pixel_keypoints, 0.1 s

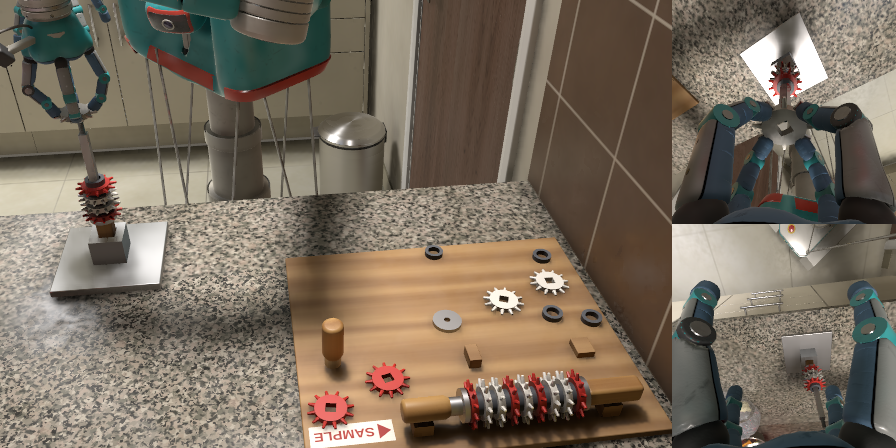R -431 -311 1089, 0 81 59, 71 41 -57, 126, tips 0 -73 123, 72 0 123, 0 72 123, -72 0 123. L -352 -158 924, 2 81 59, -93 23 -28, 34, tips 0 23 123, 23 0 123, 0 -24 123, -24 0 123. Base. Camera 1568, 0 -81 -59

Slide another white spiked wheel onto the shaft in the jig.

R210113500 L216202506225335508254327503t500485493i479500490m500522490r519500491 B500500500
